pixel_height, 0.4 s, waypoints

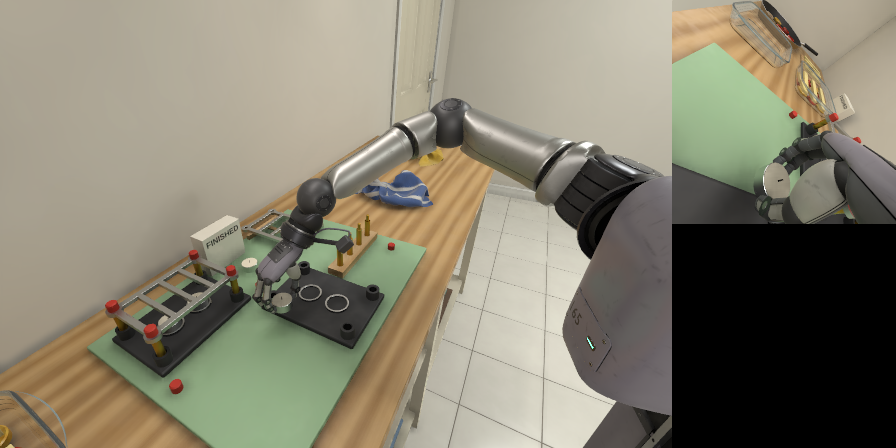R -111 428 442, -1 100 0, -79 -1 -61, 32, tips 13 16 104, 20 61 105, 5 61 105, -9 35 49. Base. Camera 497, -1 51 86, 100 2 0

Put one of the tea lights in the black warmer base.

R331288067500500499485t500507499i500496499m500497499r500500500 B500500500
